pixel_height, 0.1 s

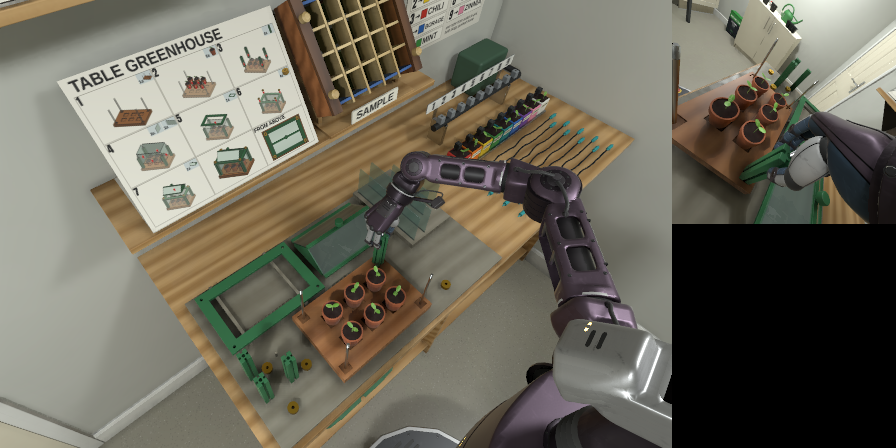R 120 790 551, 0 100 -1, -77 0 -64, 21, tips 13 21 105, 20 54 105, 5 54 105, -9 36 47, -18 35 43. Base. Camera 926, 1 80 60, 100 -2 0

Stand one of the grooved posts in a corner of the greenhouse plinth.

R380239137500500500511t500495500i500507500m500507500r500500503l501499502 B500500500
